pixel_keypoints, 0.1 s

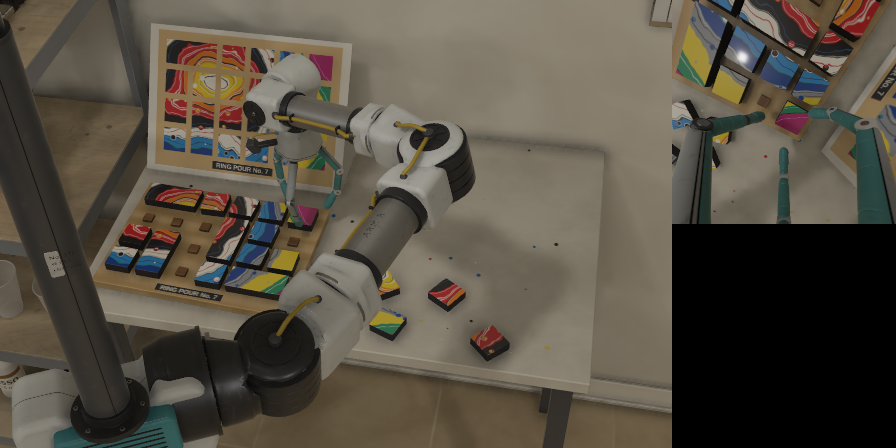R -57 -32 1872, 6 71 70, 30 -68 67, 73, tips 0 -39 199, 42 25 200, -35 20 200. Base. Camera 1356, -6 -71 -70

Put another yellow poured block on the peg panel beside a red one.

R486417476477511480503468475t500499500i493496500m500500500 B500500500
